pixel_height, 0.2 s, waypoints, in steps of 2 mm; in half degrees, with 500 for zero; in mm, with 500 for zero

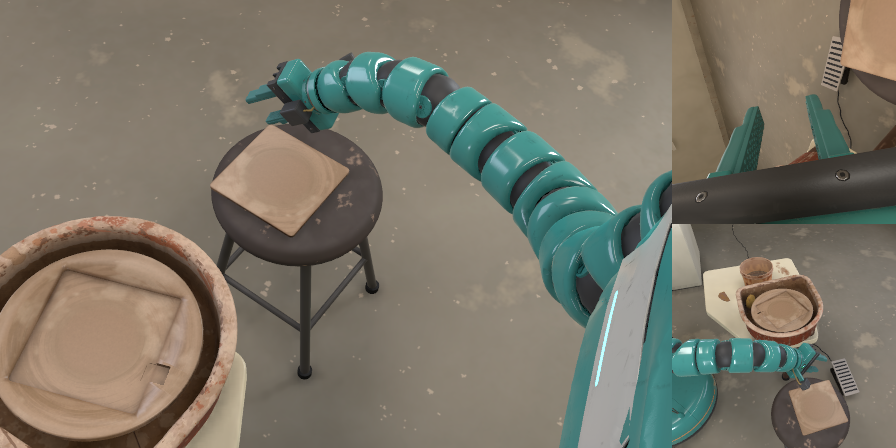R -47 1001 896, -67 67 33, 65 74 -19, 40. Camera 1695, 6 83 56, 100 -7 0

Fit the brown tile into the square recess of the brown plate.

R276101341499514511500
